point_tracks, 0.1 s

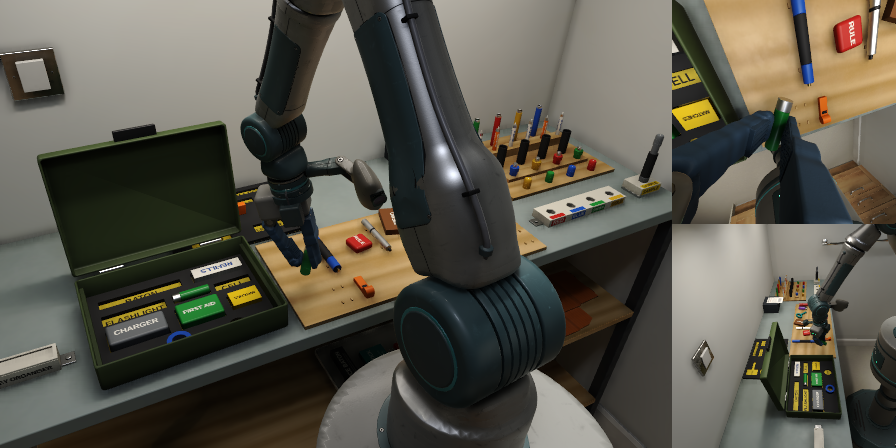R -43 60 1000, 20 81 55, 98 -12 -18, 15. Base. Camera 1572, 2 -82 -57
0: (293.6, 200.1, 0.933)
1: (300.6, 258.4, 1.003)
2: (319.9, 256.2, 0.996)
base: (0.000, 0.000, 0.000)

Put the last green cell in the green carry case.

0: (271.2, 195.3, 0.940)
1: (277.8, 254.4, 1.007)
2: (292.2, 256.3, 0.995)
